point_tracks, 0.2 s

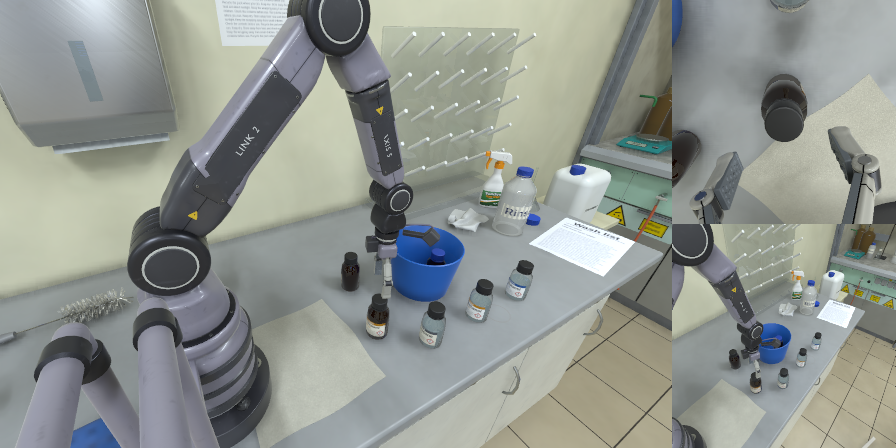R 95 118 660, 0 86 51, 11 51 -86, 62. Camera 591, 0 -86 -51
0: (385.8, 230.8, 0.599)
1: (376.6, 267.4, 0.695)
2: (385.6, 293.5, 0.625)

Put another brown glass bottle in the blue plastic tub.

0: (385.3, 241.4, 0.611)
1: (376.3, 276.0, 0.707)
2: (385.1, 302.4, 0.637)
